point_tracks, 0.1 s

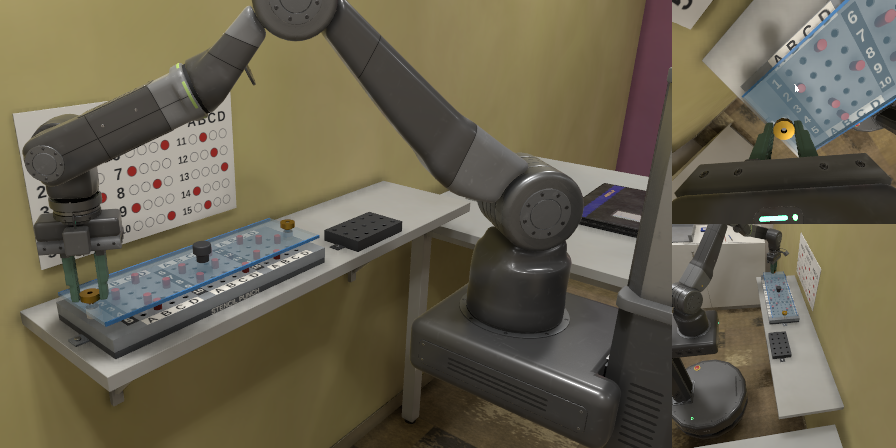R -369 101 908, -1 93 36, 97 -8 23, 29. Base. Camera 498, 1 -93 -36
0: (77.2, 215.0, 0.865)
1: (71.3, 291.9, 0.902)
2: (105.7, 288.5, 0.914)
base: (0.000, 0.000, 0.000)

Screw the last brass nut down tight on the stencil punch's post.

0: (77.5, 215.1, 0.865)
1: (78.6, 288.9, 0.912)
2: (99.6, 291.7, 0.904)
